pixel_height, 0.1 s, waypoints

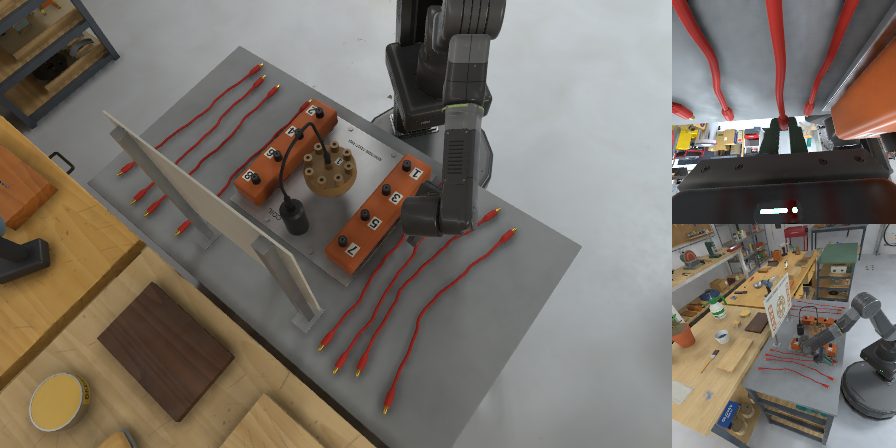R 185 939 501, 43 70 57, -80 -1 60, 13. Base. Camera 981, -9 90 42, 100 10 0

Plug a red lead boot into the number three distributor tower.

R453189053499500501488 B500500500
